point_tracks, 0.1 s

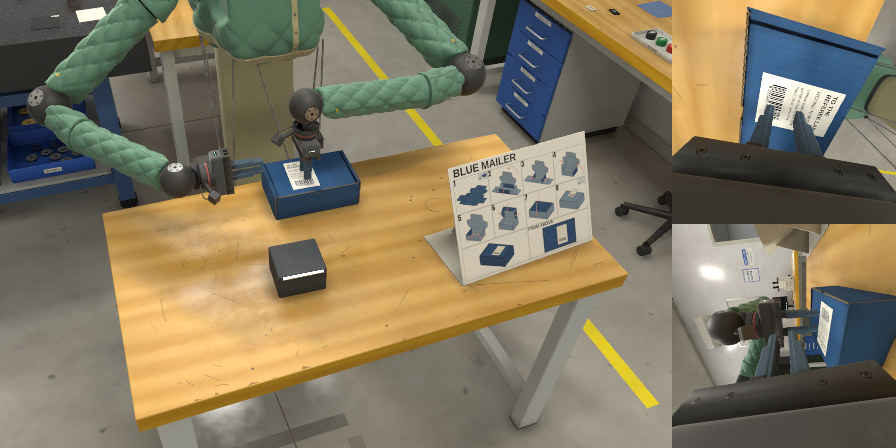R -200 -150 1621, 94 -20 26, 1 81 58, 14. L -84 -146 1719, -4 73 68, -33 -66 68, 28. Base. Camera 1177, 4 -73 -68
0: (211.5, 173.2, 1.589)
1: (257.2, 159.1, 1.611)
2: (258.3, 170.5, 1.630)
10: (304.8, 133.7, 1.636)
11: (302.0, 164.6, 1.735)
12: (307.1, 175.1, 1.702)
base: (0.000, 0.000, 0.000)

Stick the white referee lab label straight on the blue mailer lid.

0: (204.7, 161.7, 1.560)
1: (250.7, 142.2, 1.572)
2: (253.0, 164.3, 1.609)
10: (310.0, 116.6, 1.610)
11: (306.3, 148.1, 1.712)
12: (312.7, 160.5, 1.673)
